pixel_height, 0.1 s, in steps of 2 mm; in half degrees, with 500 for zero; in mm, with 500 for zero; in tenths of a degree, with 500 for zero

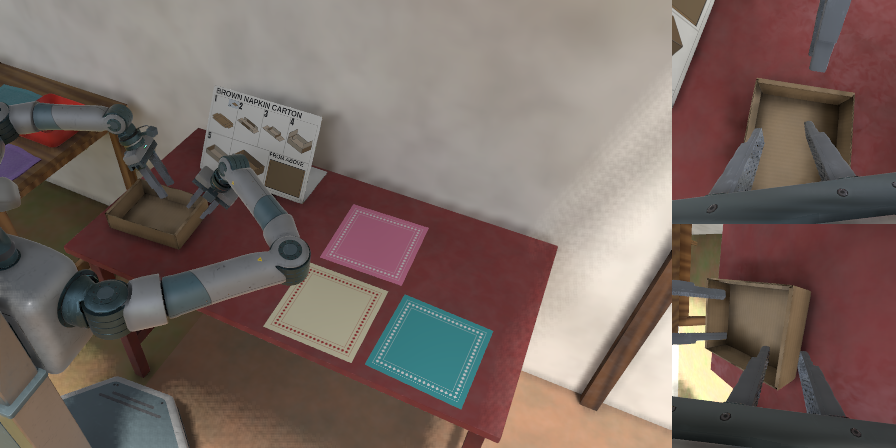R -402 1245 1312, -54 81 20, 76 58 -29, 41. L -514 1230 1393, 39 91 -12, -8 -9 -99, 58. Base. Camera 2158, 1 70 71, 100 -2 0

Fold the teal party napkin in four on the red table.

R193207463496500490503 L163180468498486509500
